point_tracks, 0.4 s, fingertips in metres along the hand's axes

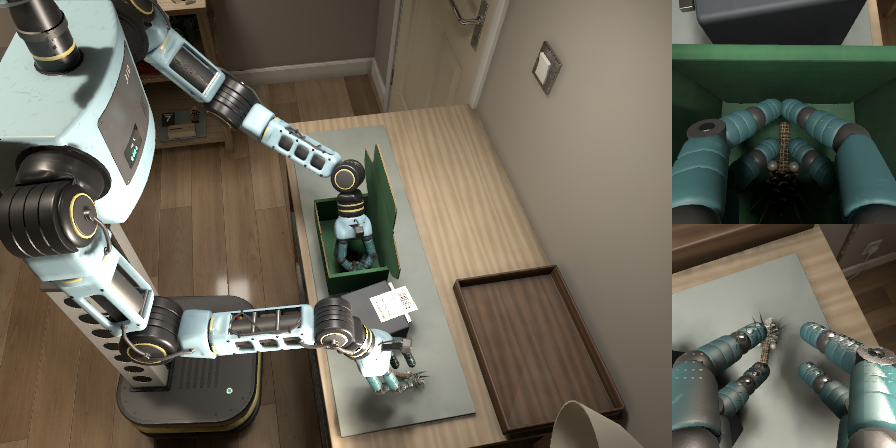R 126 289 1006, 59 55 59, -18 80 -57, 24, tips 19 -20 131, 19 20 131, -19 20 131, -19 -20 131. L 48 105 1206, 9 96 28, -99 13 -11, 0, tips 19 4 130, 19 -9 130, -19 -11 132, -19 11 131. Base. Camera 1086, 2 -58 -82
0: (365.4, 346.7, 0.935)
1: (401.1, 361.3, 1.018)
2: (398.7, 383.3, 0.993)
3 thumb: (0.019, -0.020, 0.131)
4 index: (0.019, 0.020, 0.131)
5 middle: (-0.019, 0.020, 0.131)
6 ring: (-0.019, -0.020, 0.131)
10: (351.1, 218.8, 1.172)
11: (351.3, 268.9, 1.204)
12: (359.7, 267.7, 1.207)
13 thumb: (0.019, 0.004, 0.130)
14 index: (0.019, -0.009, 0.130)
15 middle: (-0.019, -0.011, 0.132)
16 ring: (-0.019, 0.011, 0.131)
base: (0.000, 0.000, 0.000)

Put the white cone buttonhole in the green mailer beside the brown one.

0: (364.2, 352.0, 0.959)
1: (400.5, 363.6, 1.041)
2: (401.0, 378.4, 1.024)
3 thumb: (0.019, -0.015, 0.130)
4 index: (0.019, 0.013, 0.129)
5 middle: (-0.019, 0.014, 0.129)
6 ring: (-0.019, -0.014, 0.129)
10: (351.1, 218.8, 1.172)
11: (351.1, 268.9, 1.205)
12: (359.8, 267.7, 1.207)
13 thumb: (0.019, 0.002, 0.129)
14 index: (0.019, -0.006, 0.129)
15 middle: (-0.019, -0.005, 0.129)
16 ring: (-0.019, 0.005, 0.129)
